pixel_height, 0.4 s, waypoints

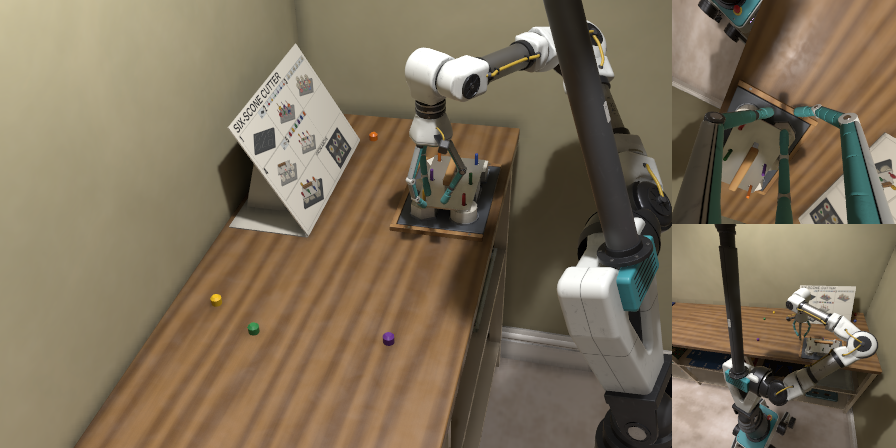R 129 973 1398, 1 100 0, -95 1 30, 36, tips 0 -24 199, 21 12 200, -21 12 200. Base. Camera 1074, -4 59 81, 100 7 0

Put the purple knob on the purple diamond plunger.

R412247086499500500501t500500500i499500499m499500499 B500500500
